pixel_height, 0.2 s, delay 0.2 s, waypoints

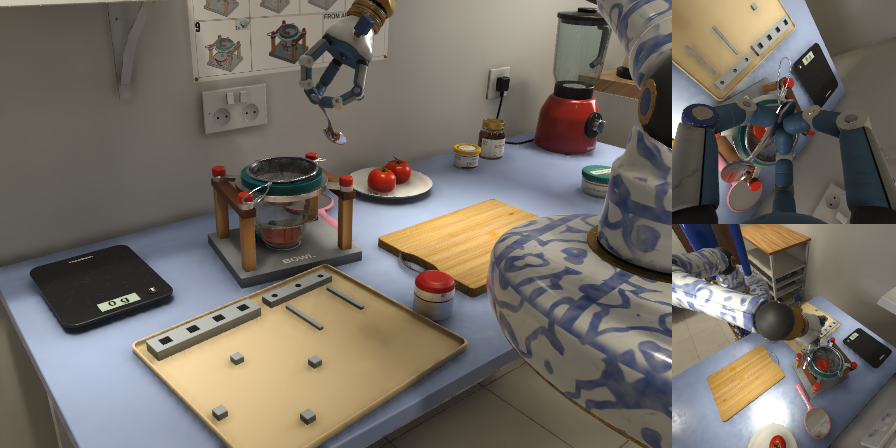R -32 230 968, -50 74 -45, -83 -26 49, 8, tips 0 -16 132, 4 6 131, -11 6 131. Base. Camera 526, 1 42 91, 100 -1 0

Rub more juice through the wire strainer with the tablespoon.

R251078326468549510492t500503499i498495497m501499499 B500500500
